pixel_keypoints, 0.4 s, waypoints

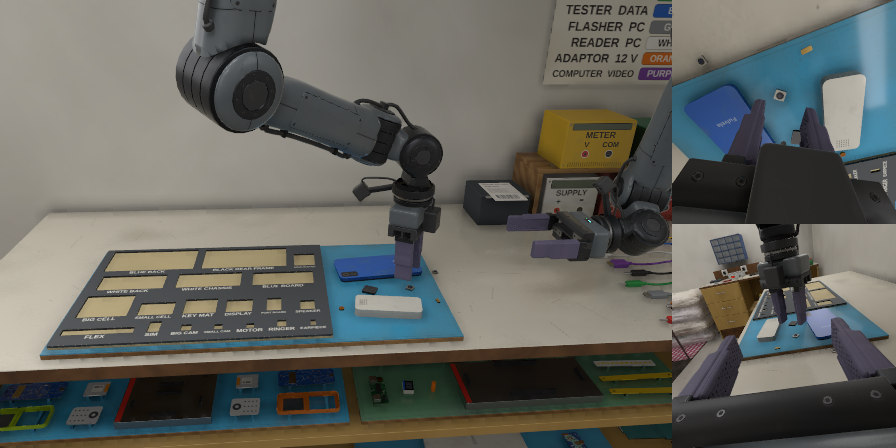R 329 20 917, -100 2 -9, -9 -41 91, 94. L 125 74 929, -1 91 41, -42 36 -83, 40. Base. Camera 499, 1 -91 -40

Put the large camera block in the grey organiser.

R753513500 L583479506574581516582567496
